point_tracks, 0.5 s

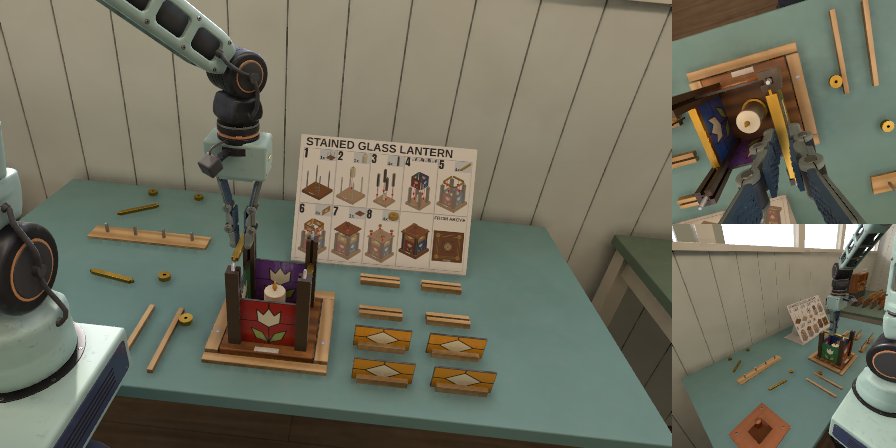R -164 19 812, -8 85 52, -99 -11 2, 11. Base. Camera 657, 8 -85 -51
0: (238.7, 171.7, 0.749)
1: (249.4, 235.1, 0.811)
2: (231.6, 233.2, 0.812)
base: (0.000, 0.000, 0.000)

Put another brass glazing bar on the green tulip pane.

0: (238.3, 174.3, 0.751)
1: (245.9, 237.0, 0.814)
2: (234.6, 235.8, 0.814)
